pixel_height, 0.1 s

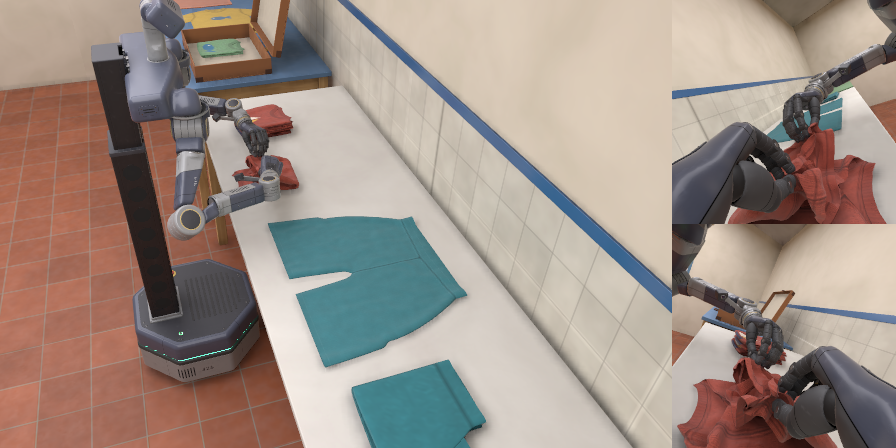R -242 1142 1755, -22 75 63, 13 -61 78, 0, tips 17 43 122, 21 57 125, 4 57 124, -12 54 122, -27 55 110. L -287 1145 1883, 20 75 -63, -58 61 54, 0, tips 17 -43 123, 21 -57 126, 4 -56 124, -13 -52 122, -28 -54 109. Base. Camera 1226, 1 62 79, 100 -1 0

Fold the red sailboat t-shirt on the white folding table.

R261174074499492493500t500509497i499492497m500497499r500501500l500500500 L252155072505507495500t501489496i499509497m500503499r500500500l500500500 B500500500
